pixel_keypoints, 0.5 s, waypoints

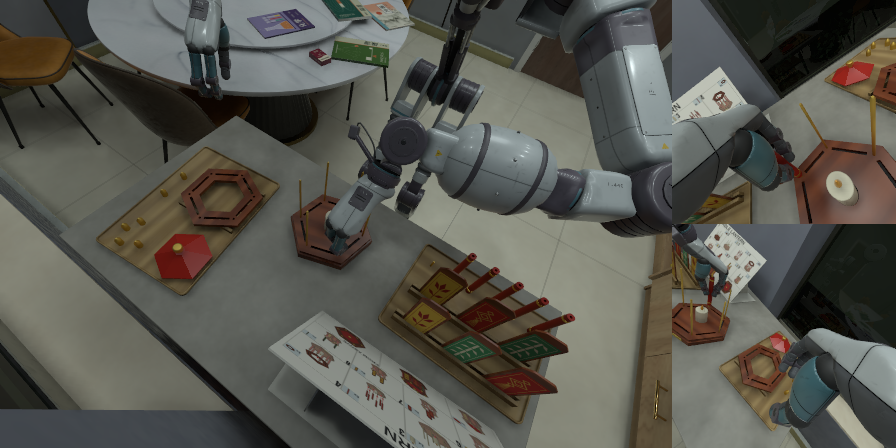R -278 -339 715, -9 52 85, -18 83 -53, 56, tips 21 20 153, 33 96 154, 9 96 154. L 14 32 677, -10 53 84, 57 -66 49, 5, tips 22 -42 153, 34 -65 155, 9 -70 155. Base. Camera 704, 9 -53 -85

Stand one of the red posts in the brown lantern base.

R369205500388274498378299503t500500500m500500500 L512480522506520516502528521t500500500i500500500m500500500 B500500500
